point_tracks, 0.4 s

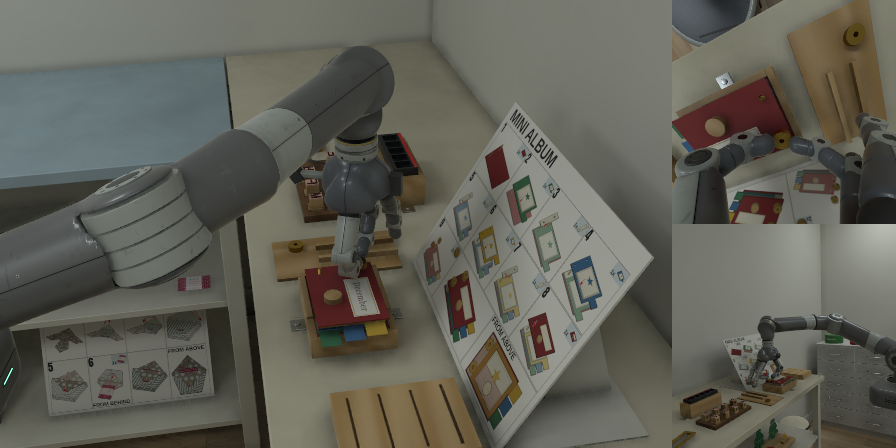R 34 54 1230, 3 86 51, 31 -50 81, 16, tips 0 -23 158, 30 100 174, 0 16 160, -30 100 174. Base. Camera 746, -3 -86 -52
0: (356.1, 188.1, 1.169)
1: (354.1, 265.8, 1.215)
2: (361.1, 252.8, 1.245)
3: (0.000, -0.023, 0.158)
4: (0.030, 0.100, 0.174)
5: (0.000, 0.016, 0.160)
6: (-0.030, 0.100, 0.174)
base: (0.000, 0.000, 0.000)

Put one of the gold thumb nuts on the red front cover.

0: (357.1, 189.2, 1.168)
1: (352.9, 262.8, 1.224)
2: (363.8, 257.3, 1.235)
3: (0.000, -0.020, 0.157)
5: (0.000, 0.012, 0.158)
